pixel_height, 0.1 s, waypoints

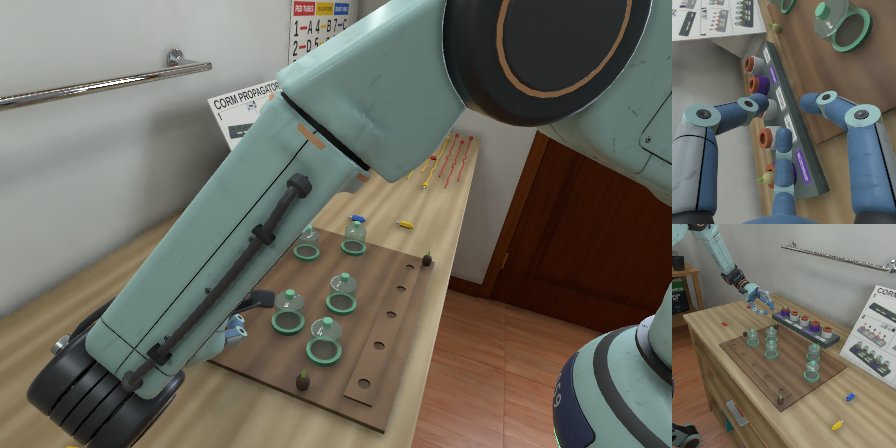R -123 371 420, 3 44 90, -10 89 -44, 35, tips 0 -25 147, 22 13 146, -22 13 147. Base. Camera 481, 5 49 87, 99 -11 0

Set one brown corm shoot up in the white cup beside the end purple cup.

R213297108479513508493t500502499i497498499m503499499 B500500500
